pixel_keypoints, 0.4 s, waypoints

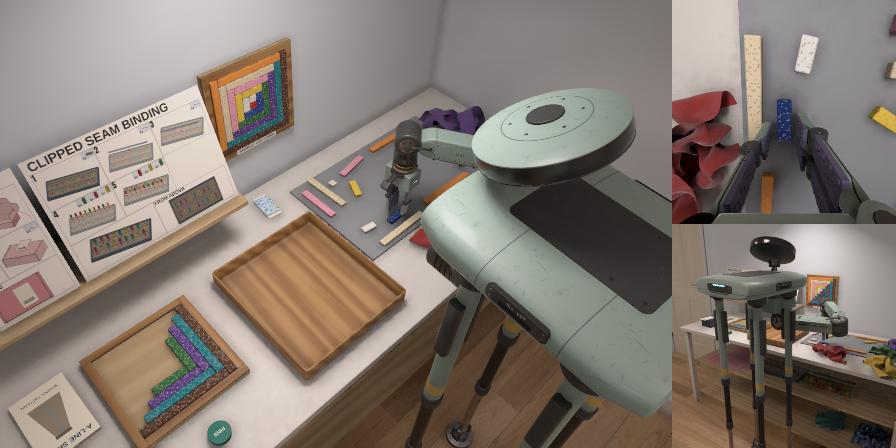R 179 -54 1599, -2 67 74, -73 -52 45, 29. Base. Camera 1203, 2 -67 -74

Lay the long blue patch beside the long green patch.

R564436514 B500500500
